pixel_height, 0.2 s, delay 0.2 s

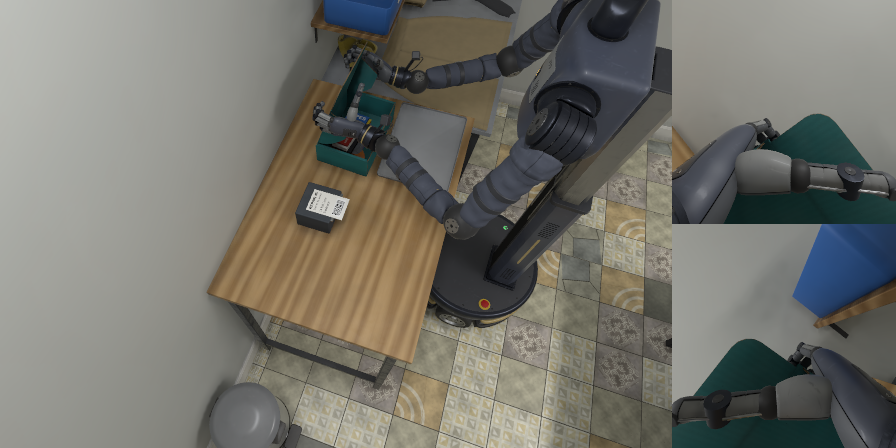R 28 978 1055, -91 -10 -40, -39 -11 91, 86, tips 102 -18 76, 23 80 105, 5 84 111, -13 79 105, -31 69 92. L -27 978 925, -35 -10 93, 93 10 36, 85, tips 102 18 77, 23 -81 105, 5 -84 111, -13 -79 106, -31 -69 91. Base. Camera 1217, -1 89 46, 100 1 0

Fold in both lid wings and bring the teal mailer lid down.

R351069235501501504500i500500499m500500500r500500500l499500500 L333101235503499505499t500501499i500500500m500500500r500499501l499501500
